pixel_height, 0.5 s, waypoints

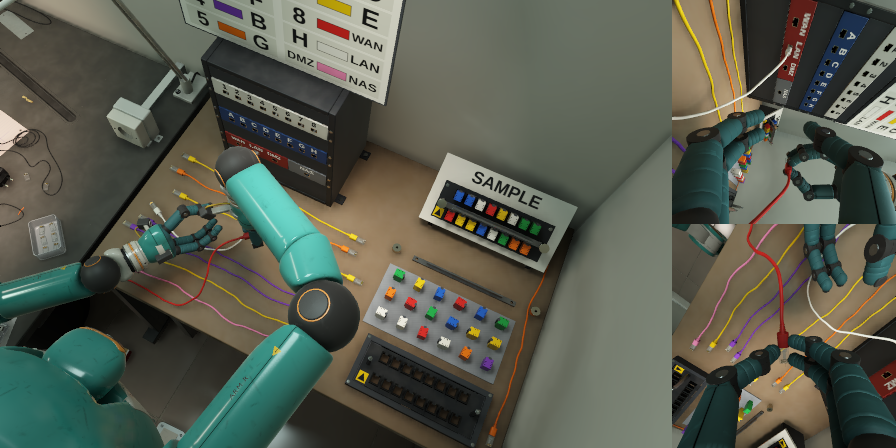R -130 998 459, 0 100 -1, -32 1 95, 7, tips 0 -13 145, 12 12 146, -12 11 147. L -229 1039 507, 82 6 56, -7 -98 21, 43, tips 0 30 145, 12 -29 147, -12 -29 147. Base. Camera 1171, 3 90 43, 100 -3 0

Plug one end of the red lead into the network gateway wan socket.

R252230173500500500493t500509496i500493497m500494497 L229231148467531477501t500501500i500500500m500500500 B500500500
